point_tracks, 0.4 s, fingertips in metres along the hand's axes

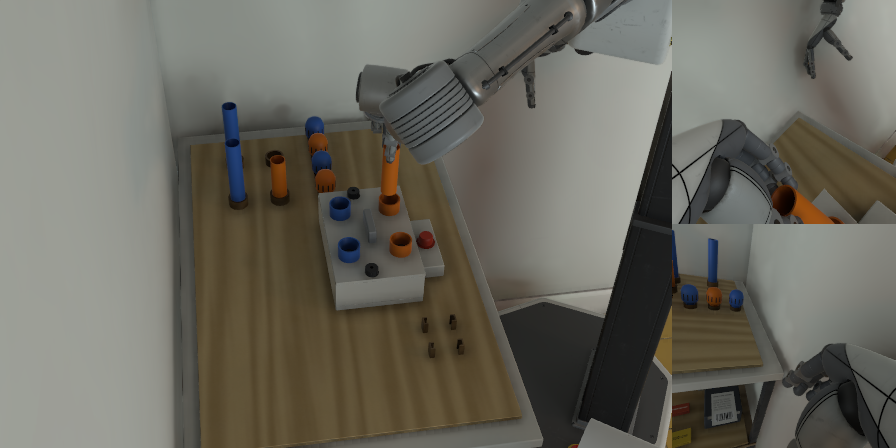R 377 -287 2051, -16 89 43, -87 -34 36, 104, tips 9 -10 133, 25 112 135, 7 113 135, -11 113 131. L 102 -138 1699, 1 73 68, -11 68 -73, 21, tips 15 -32 134, 26 -70 136, 5 -69 135, -11 -46 60. Base. Camera 2079, -1 -74 -68
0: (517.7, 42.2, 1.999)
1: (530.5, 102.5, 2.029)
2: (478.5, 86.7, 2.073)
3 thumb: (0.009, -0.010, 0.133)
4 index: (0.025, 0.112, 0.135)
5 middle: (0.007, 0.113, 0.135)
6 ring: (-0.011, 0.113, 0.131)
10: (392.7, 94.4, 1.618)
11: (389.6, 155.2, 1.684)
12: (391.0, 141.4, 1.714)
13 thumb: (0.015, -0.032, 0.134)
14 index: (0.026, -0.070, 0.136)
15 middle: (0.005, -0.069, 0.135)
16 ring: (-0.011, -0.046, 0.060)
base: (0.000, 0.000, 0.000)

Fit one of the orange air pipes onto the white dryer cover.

0: (517.7, 42.2, 1.999)
1: (530.6, 102.5, 2.029)
2: (478.6, 86.7, 2.073)
10: (390.6, 104.1, 1.632)
11: (389.5, 161.6, 1.703)
12: (390.3, 152.6, 1.723)
13 thumb: (0.016, -0.065, 0.120)
14 index: (0.023, -0.051, 0.129)
15 middle: (0.006, -0.053, 0.128)
